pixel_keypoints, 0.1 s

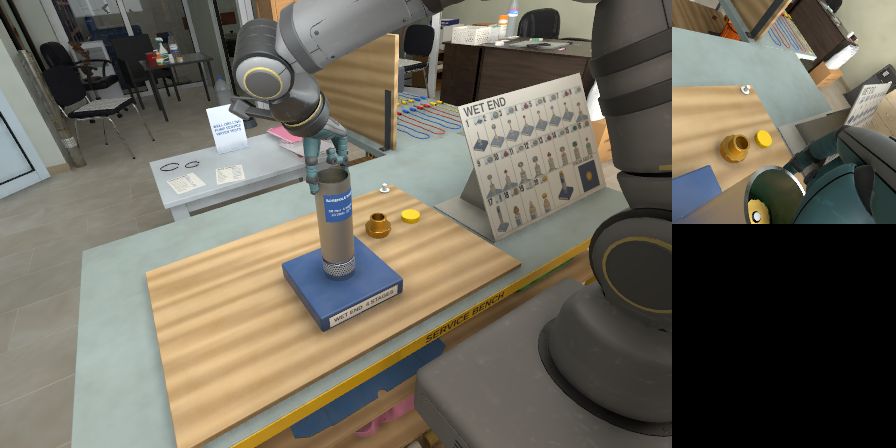R -9 -74 563, 7 83 55, 62 -47 63, 44, tips 13 2 105, 13 79 105, 6 37 54. Base. Camera 1273, -7 -83 -56

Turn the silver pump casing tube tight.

R487313499493444483495415513t500497500i500500500m500499506 B500500500
